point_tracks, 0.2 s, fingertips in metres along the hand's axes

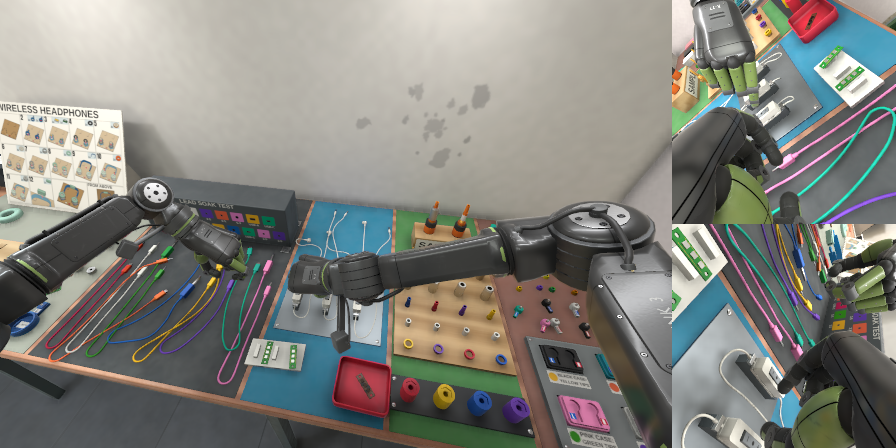R -51 143 632, 7 32 95, -98 -13 12, 17, tips 15 25 124, 15 69 126, 7 43 70, -10 42 63, -21 39 56. L -237 119 626, 3 74 67, -98 -11 16, 15, tips 18 -26 107, 18 -68 108, 7 -44 74, -10 -41 66, -21 -39 59. Base. Camera 585, 0 -74 -67
0: (302.2, 280.2, 0.519)
1: (320.0, 288.4, 0.630)
2: (303.9, 285.8, 0.634)
3 thumb: (0.015, 0.025, 0.124)
4 index: (0.015, 0.069, 0.126)
5 middle: (0.007, 0.043, 0.070)
6 ring: (-0.010, 0.042, 0.063)
7 little: (-0.021, 0.039, 0.056)
10: (209.7, 238.7, 0.546)
11: (220.3, 275.9, 0.629)
12: (234.9, 278.0, 0.623)
13 thumb: (0.018, -0.026, 0.107)
14 index: (0.018, -0.068, 0.108)
15 middle: (0.007, -0.044, 0.074)
16 ring: (-0.010, -0.041, 0.066)
17 little: (-0.021, -0.039, 0.059)
base: (0.000, 0.000, 0.000)

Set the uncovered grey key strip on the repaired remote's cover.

0: (317.0, 285.9, 0.523)
1: (332.7, 293.2, 0.633)
2: (316.6, 290.5, 0.638)
5 middle: (0.007, 0.043, 0.072)
6 ring: (-0.010, 0.041, 0.065)
7 little: (-0.021, 0.039, 0.058)
10: (210.3, 238.6, 0.545)
11: (220.8, 275.8, 0.629)
12: (235.5, 278.0, 0.623)
14 index: (0.017, -0.068, 0.108)
16 ring: (-0.010, -0.040, 0.065)
